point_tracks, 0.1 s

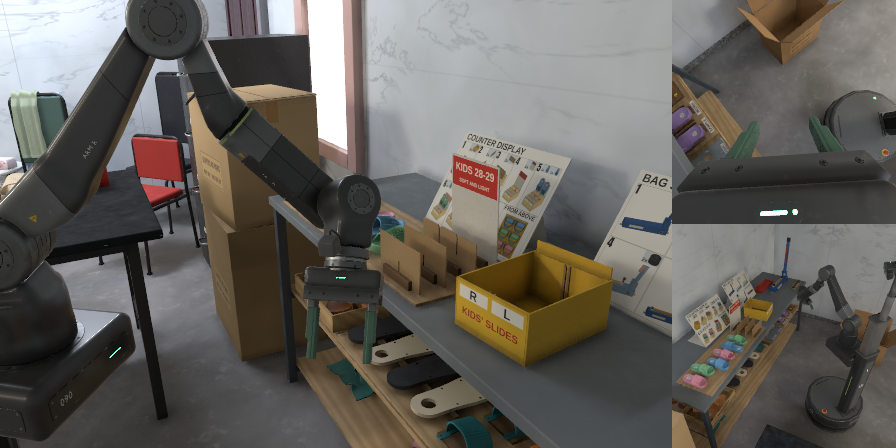R 5 186 817, -7 98 -17, -98 -4 21, 71. Base. Camera 621, -4 -94 -35
0: (344.2, 269.2, 0.838)
1: (369.5, 354.5, 0.808)
2: (308.0, 349.3, 0.827)
base: (0.000, 0.000, 0.000)

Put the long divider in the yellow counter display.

0: (344.6, 269.1, 0.839)
1: (369.8, 354.4, 0.808)
2: (308.4, 349.1, 0.828)
base: (0.033, 0.037, 0.084)
